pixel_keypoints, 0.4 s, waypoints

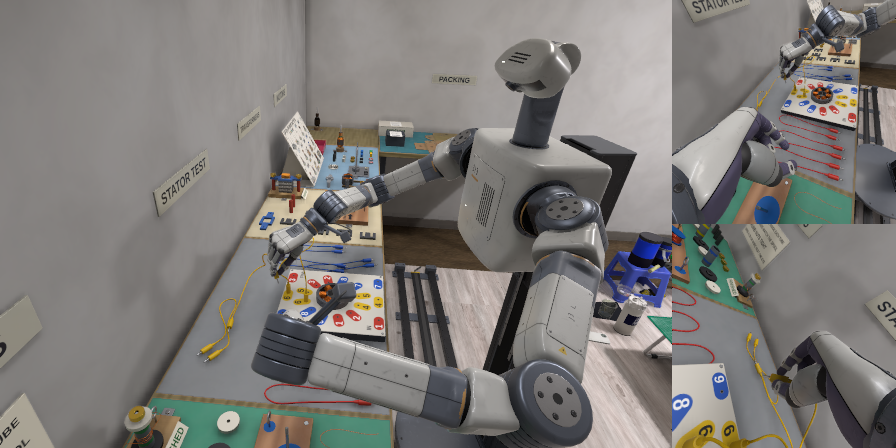R -156 124 1010, -42 83 37, -66 0 -75, 0, tips 16 36 124, 17 57 125, 7 45 63, -10 42 56, -22 42 51. L -36 219 672, 38 63 68, 58 41 -70, 8, tips 15 -30 125, 15 -63 125, 6 -43 74, -10 -40 66, -22 -39 60. Base. Camera 744, 3 -88 -48

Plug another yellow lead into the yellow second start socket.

R495514533469553541464558532t502516494i502484494m500500500r500501500l500500500 L447637500484693497474676503t501500500i500499500m500500500r500499500l501500500 B500500500
